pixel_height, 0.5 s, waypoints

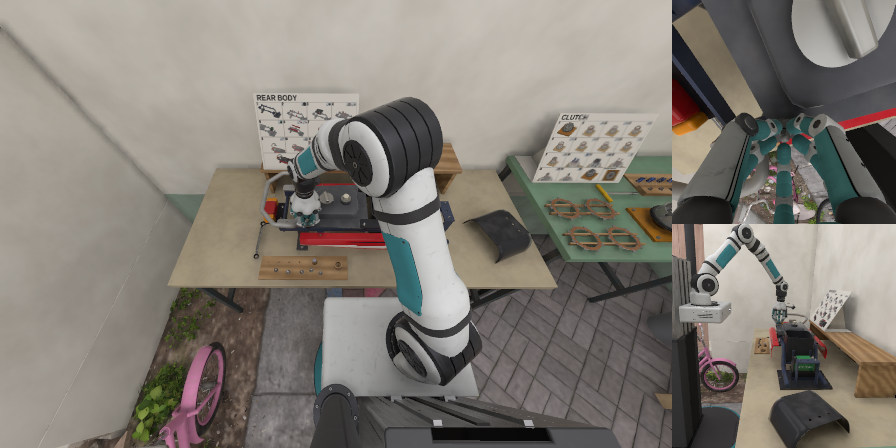R -110 710 479, -5 100 -3, 24 -2 -97, 20, tips 0 -18 146, 18 -5 146, 11 15 146, -11 15 146, -17 -5 146. Base. Head 0 57. Camera 906, 0 84 54, 100 0 0

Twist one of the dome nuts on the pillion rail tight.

R306218197500500500480t500507501i491502500m495493500r505493500l507502501 B500500500
